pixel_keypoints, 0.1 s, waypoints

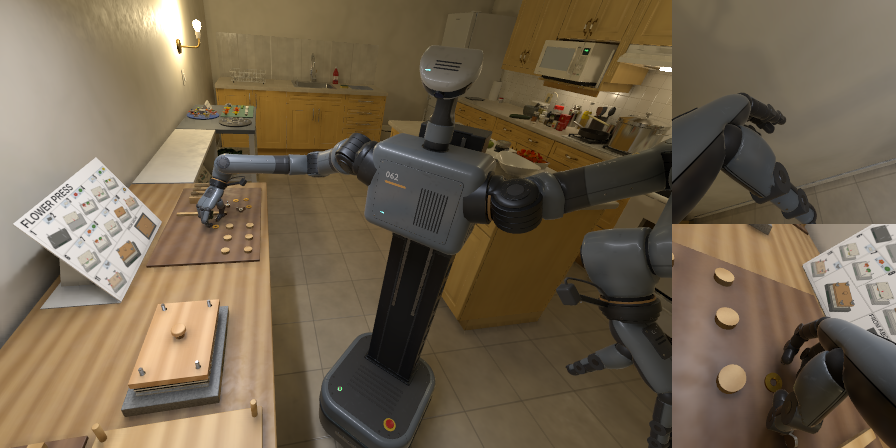R -464 -3 1194, -7 85 52, -45 44 -78, 18, tips 17 22 108, 26 71 109, 6 44 75, -13 40 67. L 409 263 458, -8 84 53, -42 -51 75, 96, tips 17 13 122, 29 -106 123, 6 -107 125, -18 -107 121. Camera 1548, 8 -85 -53

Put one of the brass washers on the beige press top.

R375461508383498511373508504t500500500i500500500m500500499r500500500 L828689500737715500823827499
